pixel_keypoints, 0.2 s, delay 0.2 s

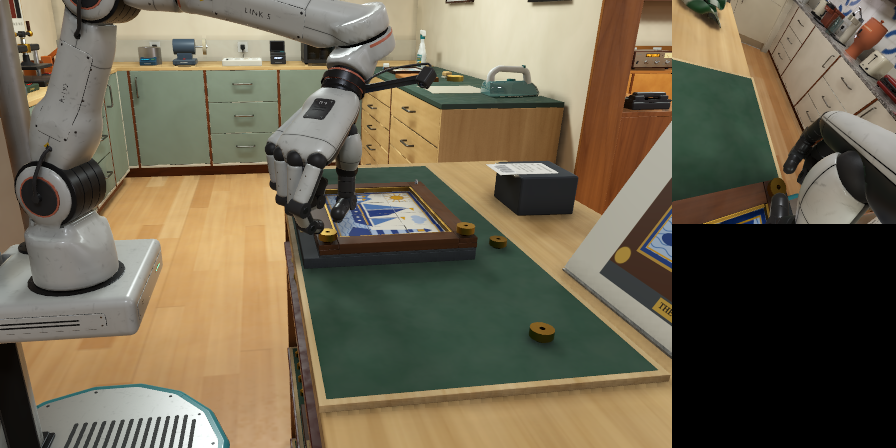R -14 6 777, 1 93 36, -54 31 -78, 17, tips 24 40 154, 25 93 157, 9 62 106, -14 57 93, -31 55 84. Base. Camera 346, 1 -93 -36

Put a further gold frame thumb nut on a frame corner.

R488340482497463485481474480t500501500i500500500m500500500r500500500l500500499 B500500500
